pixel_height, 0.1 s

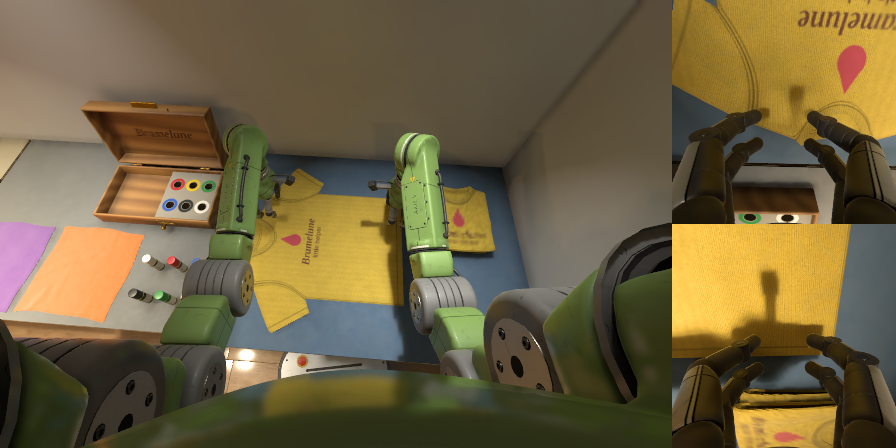R 171 726 408, 0 100 0, 7 0 100, 50, tips 18 -33 147, 18 33 147, -18 33 147, -18 -33 147. L -195 726 435, 0 100 0, -7 0 -100, 50, tips 18 33 147, 18 -33 147, -18 -33 147, -18 33 147. Base. Head -6 63. Camera 782, 0 89 45, 100 0 0

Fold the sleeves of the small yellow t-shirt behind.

R394211052500500500501t500500500i500501500m500501500r500499500 L269203053500500500499t500500500i500500500m500500500r500500500 B500500500
